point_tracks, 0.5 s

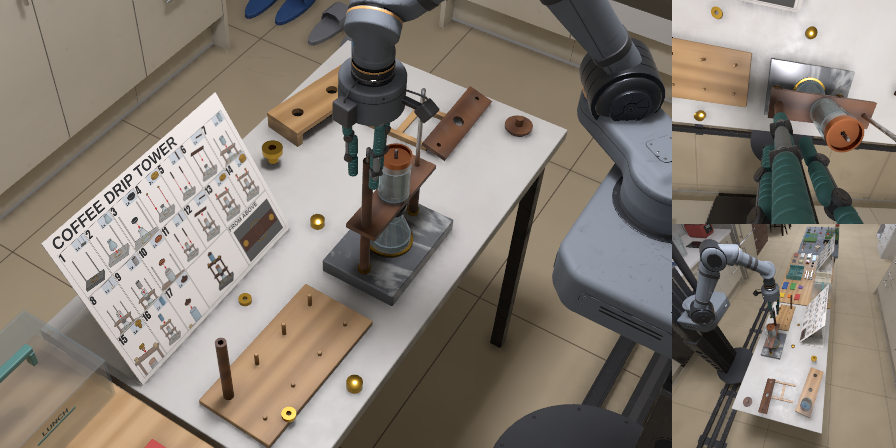R 52 -86 1539, -1 67 74, -31 -71 63, 34. Base. Camera 1369, 0 -67 -74
0: (370.1, 112.5, 1.450)
1: (373.3, 180.7, 1.522)
2: (362.1, 157.8, 1.556)
base: (0.000, 0.000, 0.000)

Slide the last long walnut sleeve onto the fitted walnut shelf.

0: (370.2, 100.5, 1.432)
1: (373.4, 170.1, 1.504)
2: (362.1, 147.2, 1.539)
